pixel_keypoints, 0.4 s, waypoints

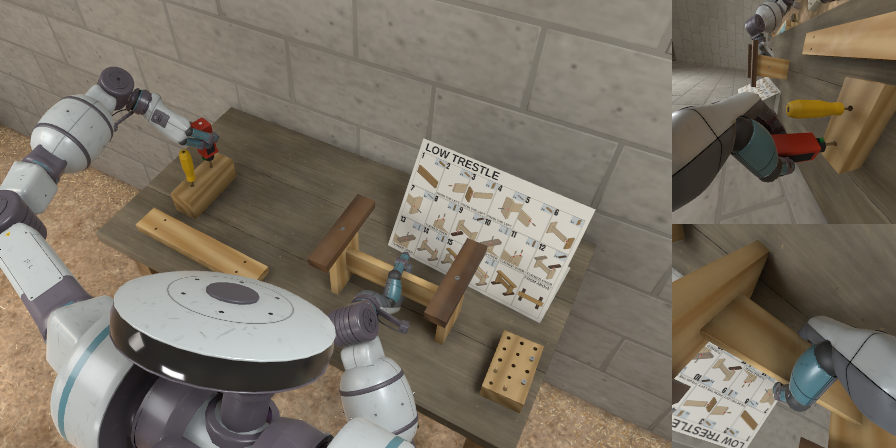R 162 96 1375, 43 -80 42, 11 51 85, 24, tips 22 29 150, 30 81 151, 6 65 150. L -357 -238 1561, 52 5 85, -70 -55 46, 35, tips 20 -29 153, 28 -84 154, 5 -85 154. Base. Camera 1222, -4 -64 -77

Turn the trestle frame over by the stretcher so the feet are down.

R547624499567554504567563495t504543486i500483496m500492497 L333358503362364502372376504t500501500i500499500m500499500 B500500500
